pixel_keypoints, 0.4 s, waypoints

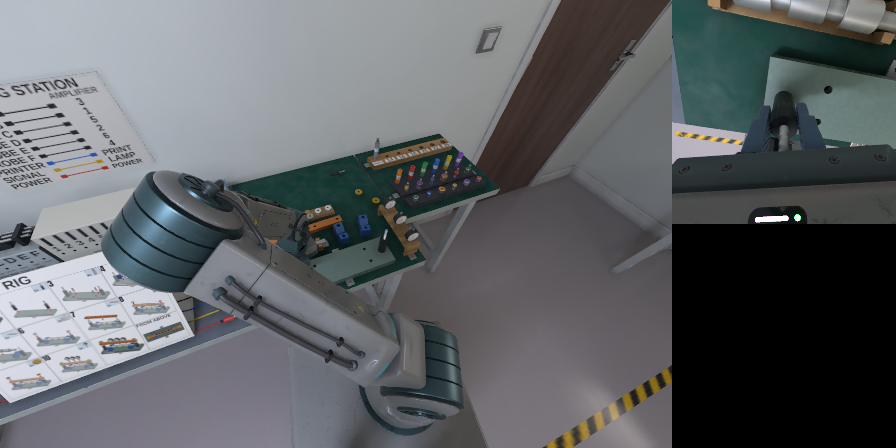R -108 138 789, 0 62 78, 80 -47 38, 26. Base. Head -9 52. Camera 772, 0 -62 -78

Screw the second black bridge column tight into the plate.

R458535500460570507466566493 B500500500 E501500
